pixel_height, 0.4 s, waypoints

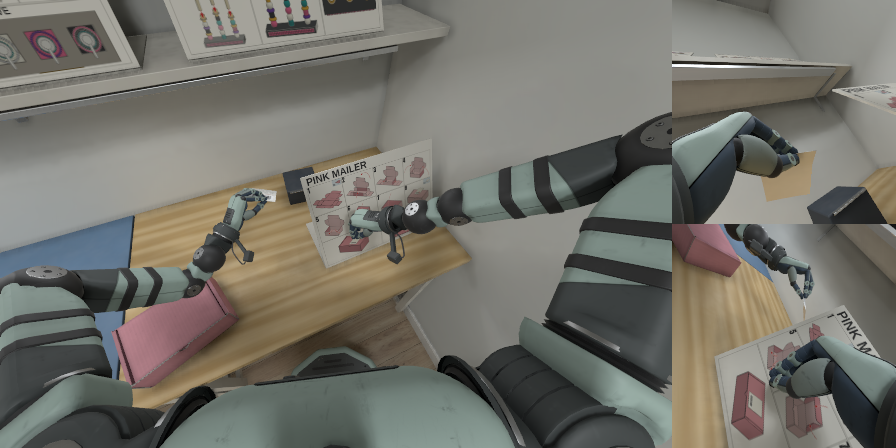R 56 524 325, -16 98 9, -86 -18 48, 0, tips 12 35 104, 18 43 105, 3 41 105, -10 42 102. L -204 476 414, 57 37 74, 4 88 -47, 0, tips 11 -33 104, 16 -40 105, 4 -45 105, -11 -49 102. Base. Head -6 55. Camera 674, 0 82 57, 100 0 0

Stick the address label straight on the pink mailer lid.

R355234150t501504499i500498499m500499500r500500500 L262198198t504489496i501508496m500501499r500501499 B483506559
